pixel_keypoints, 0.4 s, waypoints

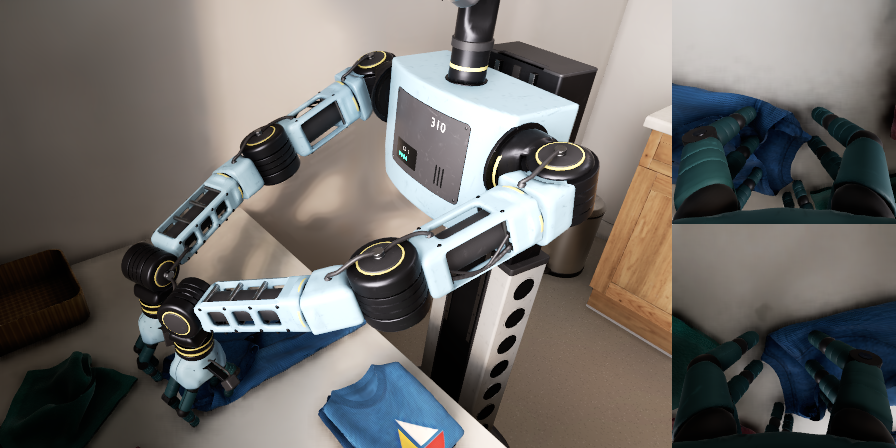R -299 254 932, 0 84 54, 90 -23 36, 50, tips 18 -34 131, 19 33 131, -19 33 131, -19 -33 131. L -226 301 868, -5 81 59, -63 43 -65, 57, tips 18 36 131, 19 -37 131, -19 -37 131, -19 36 131. Base. Camera 759, 3 -83 -56

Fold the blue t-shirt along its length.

R329631504324712505356696501t500505500i500494500m500495499r500505499 L363690504355777508384741499t500495500i500507500m500506500r500494499 B500500500
